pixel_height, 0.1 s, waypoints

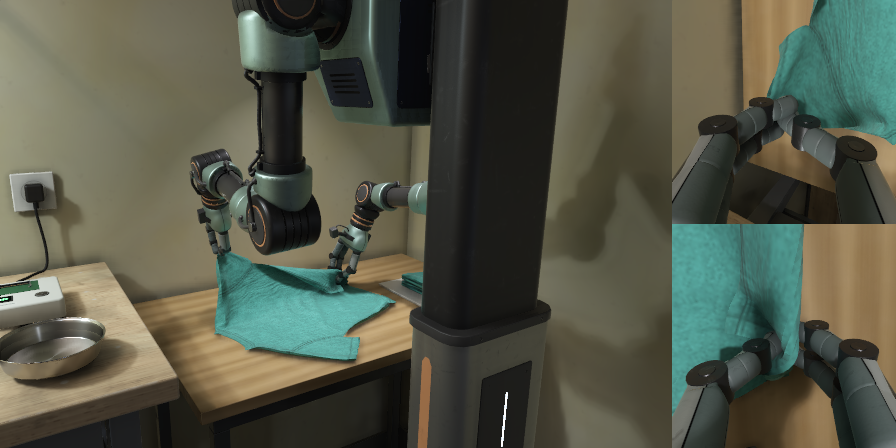R 10 477 1351, -38 93 2, -51 -23 83, 0, tips 0 -8 146, 12 6 147, -12 6 148. L -264 358 1189, -6 87 48, 47 45 -76, 0, tips 0 3 145, 12 2 144, -12 -7 147. Base. Camera 520, 0 24 97, 100 -1 0

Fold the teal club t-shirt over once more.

R335273042503501500500t500531480i500477487m500473486 L219247161500500499500t500474482i500517489m500524486 B500500500
